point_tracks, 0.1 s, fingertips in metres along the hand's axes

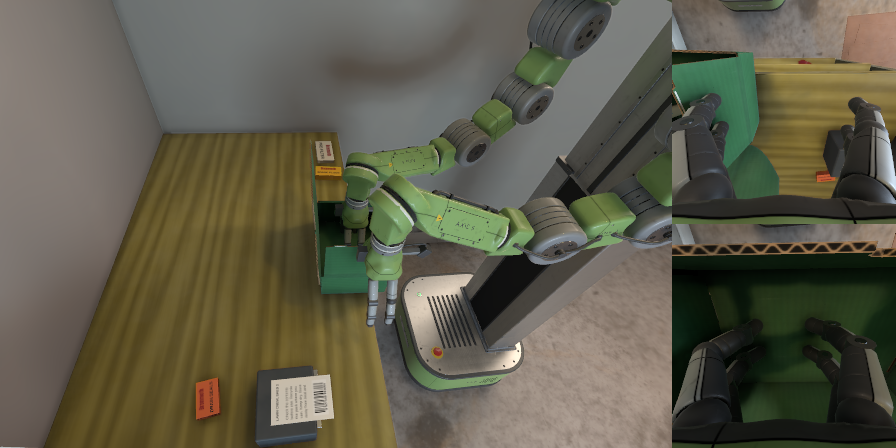R 41 41 954, -7 65 76, 8 76 -64, 46, tips 18 -31 147, 18 31 146, -18 30 146, -18 -31 147. L 80 132 707, -7 65 76, 8 76 -65, 126, tips 18 79 144, 18 -77 144, -18 -77 145, -18 80 143. Base. Camera 1546, 7 -65 -76
0: (354.2, 208.8, 0.863)
1: (348.0, 228.3, 0.975)
2: (350.6, 246.4, 0.932)
3 thumb: (0.018, -0.031, 0.147)
4 index: (0.018, 0.031, 0.146)
5 middle: (-0.018, 0.030, 0.146)
6 ring: (-0.018, -0.031, 0.147)
10: (382.3, 252.0, 0.616)
11: (377.8, 317.1, 0.660)
12: (367.5, 256.6, 0.754)
13 thumb: (0.018, 0.079, 0.144)
14 index: (0.018, -0.077, 0.144)
15 middle: (-0.018, -0.077, 0.145)
16 ring: (-0.018, 0.080, 0.143)
base: (0.000, 0.000, 0.000)

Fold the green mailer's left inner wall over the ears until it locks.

0: (354.4, 212.3, 0.881)
1: (348.8, 231.3, 0.992)
2: (351.1, 248.6, 0.951)
3 thumb: (0.017, -0.031, 0.148)
4 index: (0.018, 0.028, 0.147)
6 ring: (-0.018, -0.037, 0.149)
10: (380.1, 248.0, 0.622)
11: (375.8, 312.6, 0.666)
12: (365.9, 253.1, 0.760)
13 thumb: (0.018, 0.076, 0.146)
15 middle: (-0.018, -0.073, 0.147)
16 ring: (-0.018, 0.076, 0.146)
